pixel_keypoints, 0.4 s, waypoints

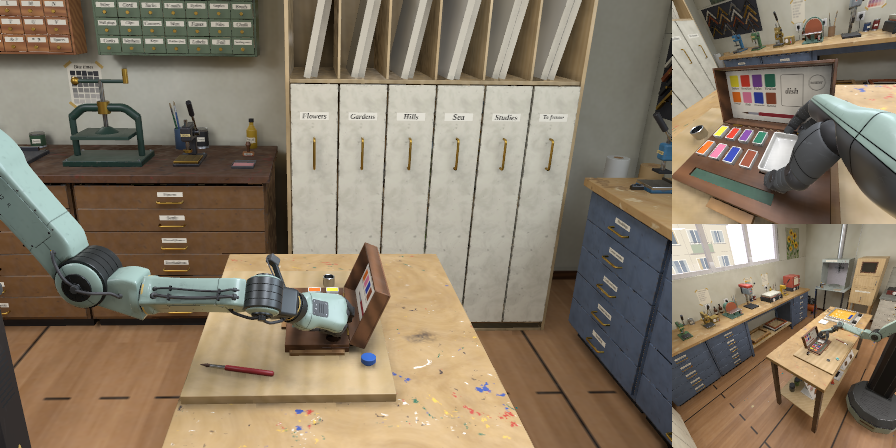R -25 219 1281, -5 44 90, 100 0 5, 50, tips 20 8 149, 19 102 148, 8 53 82, -13 50 73. Base. Camera 713, 1 -94 -35

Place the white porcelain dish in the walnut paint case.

R490618500472642500505642500t500500500i500501501m500500500r500500499 B500500500
